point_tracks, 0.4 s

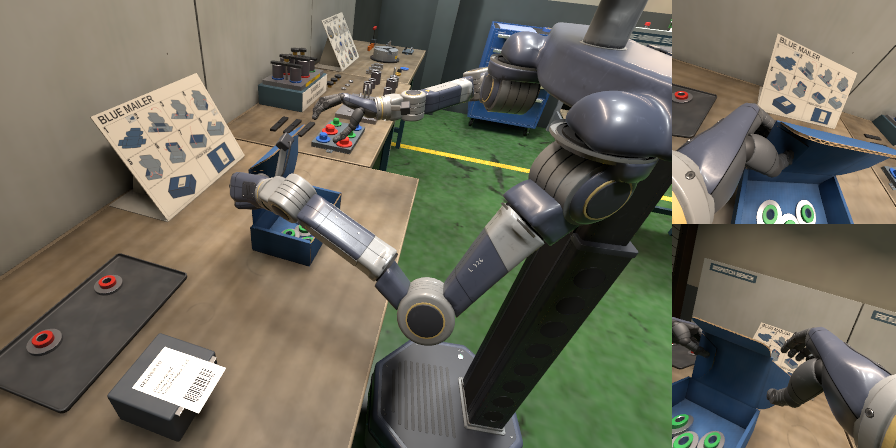R -23 -254 963, -74 65 14, -66 -69 -30, 64, tips 15 7 124, 21 86 126, 4 86 125, -13 87 122, -27 88 109. L -184 -97 860, 2 -12 99, 100 10 -1, 4, tips 14 -32 122, 19 -49 124, 3 -52 125, -12 -55 120, -28 -88 110. Base. Camera 1481, 8 -79 -61
0: (360.7, 93.6, 0.946)
1: (336.6, 138.0, 0.976)
2: (315.2, 113.4, 0.950)
3: (0.015, 0.007, 0.124)
4: (0.021, 0.086, 0.126)
5: (0.004, 0.086, 0.125)
6: (-0.013, 0.087, 0.122)
7: (-0.027, 0.088, 0.109)
10: (242.2, 182.2, 0.741)
11: (261.0, 182.0, 0.860)
12: (251.0, 181.0, 0.860)
13: (0.014, -0.032, 0.122)
14: (0.019, -0.049, 0.124)
15: (0.003, -0.052, 0.125)
16: (-0.012, -0.055, 0.120)
17: (-0.028, -0.088, 0.110)
base: (0.000, 0.000, 0.000)

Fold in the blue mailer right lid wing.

0: (355.6, 92.7, 1.006)
1: (336.1, 134.5, 1.001)
2: (314.3, 114.3, 1.010)
4: (0.022, 0.087, 0.125)
10: (242.4, 182.6, 0.743)
11: (260.4, 182.4, 0.862)
12: (251.9, 181.6, 0.862)
13: (0.015, -0.050, 0.116)
14: (0.020, -0.035, 0.117)
15: (0.005, -0.043, 0.120)
16: (-0.012, -0.053, 0.119)
17: (-0.028, -0.089, 0.110)
